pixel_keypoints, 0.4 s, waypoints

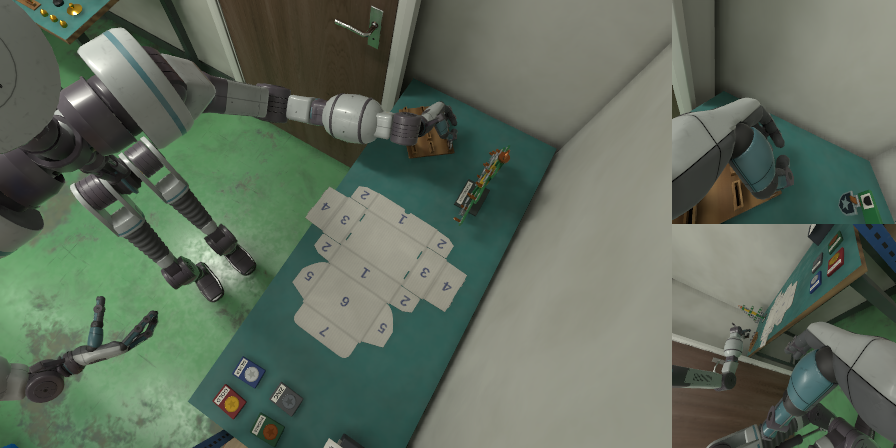R -590 241 1084, 25 -90 35, 93 32 16, 119, tips 21 -14 152, 30 130 154, 6 130 155. L 398 -316 1286, 78 33 54, -7 89 -45, 6, tips 24 -39 133, 26 -77 135, 9 -54 93. Base. Camera 1183, 0 -34 -94

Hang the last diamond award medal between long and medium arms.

Rt500500500i500500500m500500500 L570322516595338526593332521t500500500i500500500m500500500 B500500500
